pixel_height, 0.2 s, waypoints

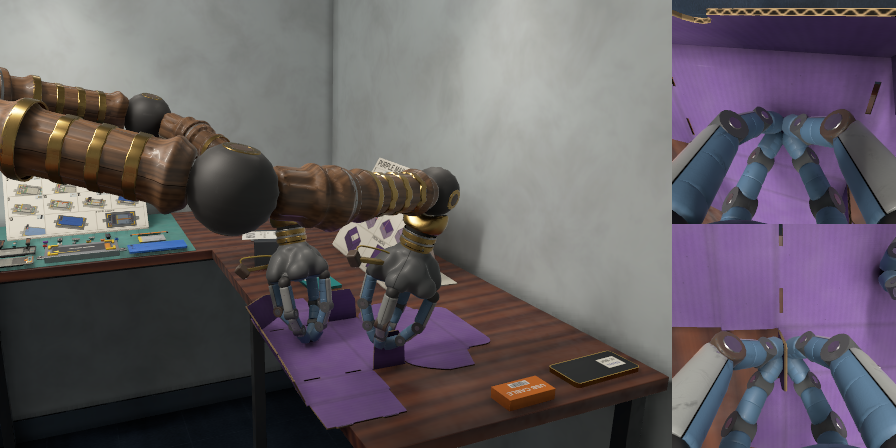R 89 475 1014, -28 96 4, 37 7 93, 5, tips 0 -12 178, 12 1 178, 0 12 178, -12 -1 178. L -52 516 1120, 18 95 -24, -90 26 36, 4, tips 0 10 177, 13 0 179, 0 -13 180, -11 -1 178. Base. Camera 538, 0 25 97, 100 -1 0

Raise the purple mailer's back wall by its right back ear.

R382335065500500499495t500508495i486499491m499487492r514501492 L306339007500500500511t500513507i498500500m499502500r495504503 B500500500
